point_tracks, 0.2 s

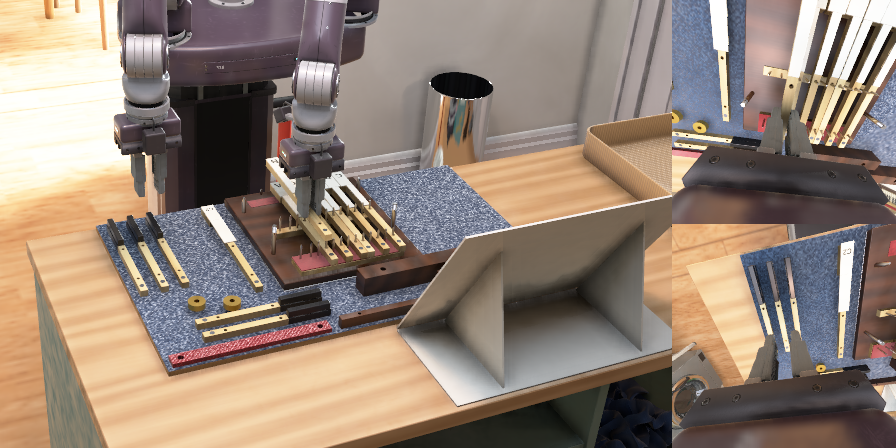R -298 -62 1789, -6 85 53, 91 -17 38, 21. L -44 -29 1846, -6 84 54, 91 -17 38, 11. Base. Camera 1919, 6 -85 -53
0: (146.1, 116.6, 1.726)
1: (135.9, 186.2, 1.781)
2: (160.9, 182.1, 1.796)
10: (311.6, 141.5, 1.782)
11: (316.7, 204.1, 1.852)
12: (299.4, 207.3, 1.840)
base: (0.000, 0.000, 0.000)

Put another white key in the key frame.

0: (144.3, 116.4, 1.724)
1: (133.5, 185.9, 1.780)
2: (158.6, 182.0, 1.795)
10: (304.1, 150.7, 1.788)
11: (305.8, 213.5, 1.855)
12: (294.6, 215.5, 1.848)
